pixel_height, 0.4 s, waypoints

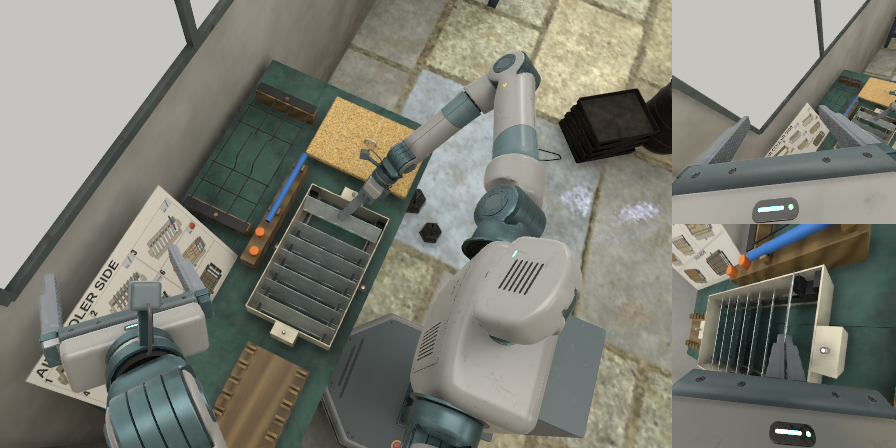R 124 1399 568, -57 73 -37, 33 62 71, 1. L -220 613 169, -43 61 66, 90 25 36, 128. Base. Camera 1460, 7 93 36, 100 -7 0

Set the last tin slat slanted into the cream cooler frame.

R338224032500500500499 L116271848500500500500 B500500500
